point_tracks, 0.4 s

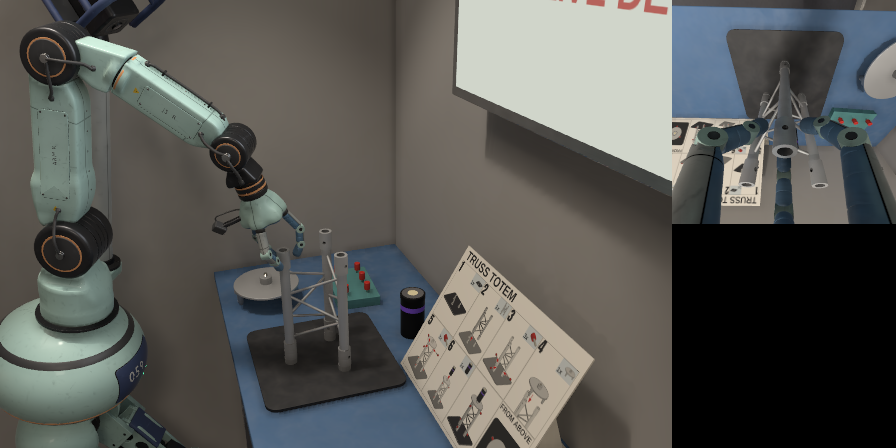R -109 66 1327, 33 83 45, 20 -53 82, 42, tips 0 -29 147, 25 14 147, -25 14 147. Base. Camera 858, -4 -92 -40
0: (259.0, 205.6, 1.272)
1: (277.1, 264.0, 1.301)
2: (285.4, 246.7, 1.352)
3: (0.000, -0.029, 0.147)
4: (0.025, 0.014, 0.147)
5: (-0.025, 0.014, 0.147)
base: (0.000, 0.000, 0.000)

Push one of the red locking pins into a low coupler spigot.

0: (258.3, 182.0, 1.268)
1: (277.9, 239.6, 1.300)
2: (284.7, 226.3, 1.342)
3: (0.000, -0.023, 0.147)
4: (0.020, 0.011, 0.147)
5: (-0.020, 0.011, 0.147)
